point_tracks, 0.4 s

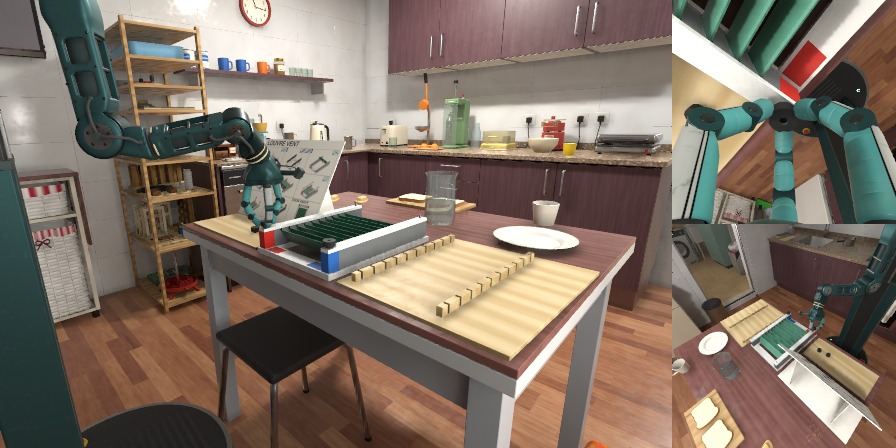R -177 -10 949, 1 97 26, -62 21 -76, 23, tips 0 -20 152, 17 10 152, -17 10 153. Base. Camera 322, -2 -96 -26
0: (262.0, 171.5, 0.918)
1: (271.1, 217.4, 0.965)
2: (258.3, 220.8, 0.933)
3: (0.000, -0.020, 0.152)
4: (0.017, 0.010, 0.152)
5: (-0.017, 0.010, 0.153)
base: (0.000, 0.000, 0.000)

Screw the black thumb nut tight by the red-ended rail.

0: (260.9, 171.1, 0.918)
1: (271.2, 216.7, 0.968)
2: (257.5, 220.9, 0.929)
3: (0.000, -0.023, 0.153)
4: (0.020, 0.012, 0.153)
5: (-0.019, 0.011, 0.153)
